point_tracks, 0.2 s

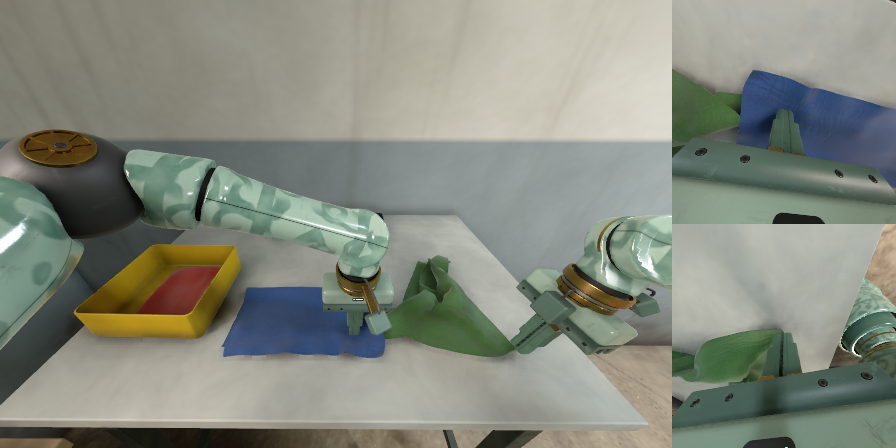R 314 200 375, -25 82 51, 17 55 -82, 2. L 34 195 425, 0 85 53, -100 0 -1, 0. Base. Head 0 32. Camera 1243, 0 -85 -52
0: (580.7, 295.4, 0.314)
1: (517.3, 336.4, 0.384)
2: (528.3, 349.3, 0.366)
10: (356.3, 280.7, 0.362)
11: (347.7, 325.9, 0.425)
12: (358.2, 325.9, 0.425)
base: (0.000, 0.000, 0.000)
head: (0.000, 0.551)

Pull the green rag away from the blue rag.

0: (581.0, 294.8, 0.316)
1: (517.3, 335.2, 0.386)
2: (529.4, 349.2, 0.367)
10: (356.1, 284.5, 0.368)
11: (347.4, 328.7, 0.430)
12: (358.1, 328.7, 0.430)
head: (-0.002, 0.551)
